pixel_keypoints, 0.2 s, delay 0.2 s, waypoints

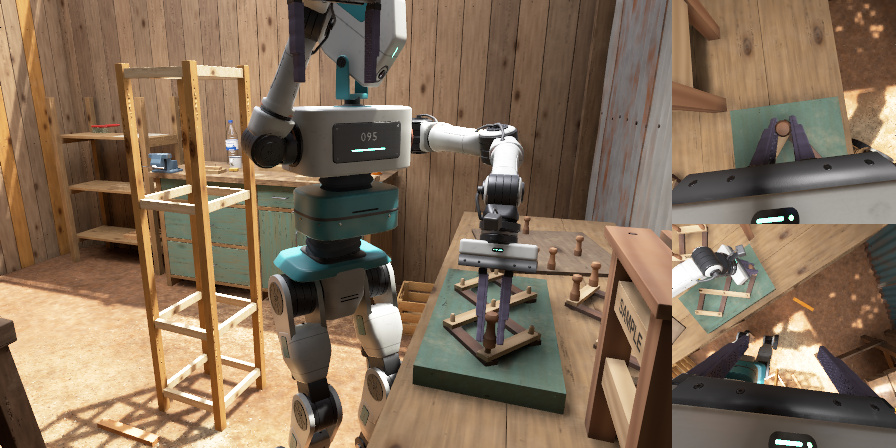R 1 -253 794, 1 96 27, -87 14 -48, 128. L 272 198 822, -11 99 -6, -94 -8 32, 22. Base. Camera 515, -1 -96 -27

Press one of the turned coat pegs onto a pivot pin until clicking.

R499163500 L658568506647667502658670511 B499500500
